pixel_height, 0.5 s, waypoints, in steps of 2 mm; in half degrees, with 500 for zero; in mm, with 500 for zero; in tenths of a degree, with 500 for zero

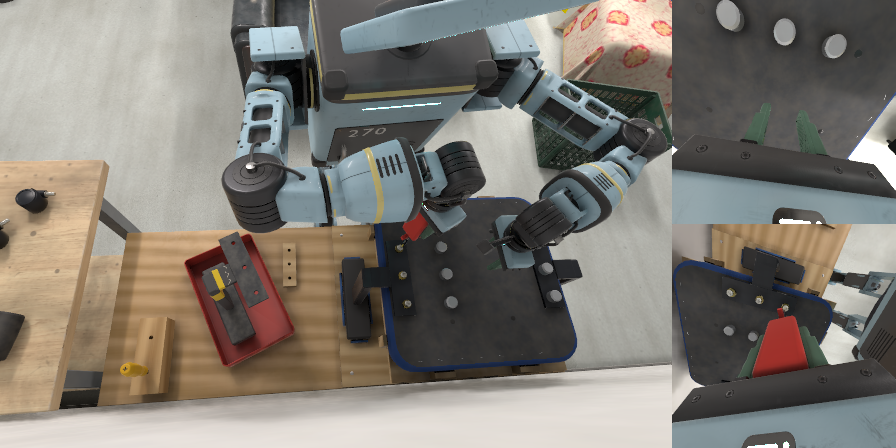R 224 680 304, 0 100 1, -54 -1 84, 42. L 431 799 274, 0 100 0, -7 0 100, 37. Base. Camera 1836, 7 91 40, 100 -7 0

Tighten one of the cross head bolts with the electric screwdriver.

R415224568500499500490 L490256519500500500500 B500500500
